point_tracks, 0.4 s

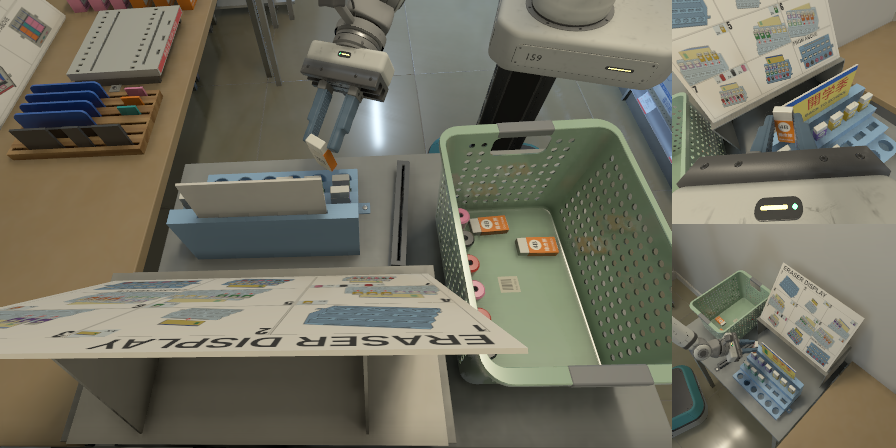R -17 -114 519, -34 94 2, -87 -32 37, 27. Camera 1427, -7 -50 -86
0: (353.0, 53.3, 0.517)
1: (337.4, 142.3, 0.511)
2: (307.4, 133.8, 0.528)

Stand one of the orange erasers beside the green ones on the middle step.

0: (282.6, 63.4, 0.587)
1: (275.4, 138.4, 0.566)
2: (262.6, 137.5, 0.570)
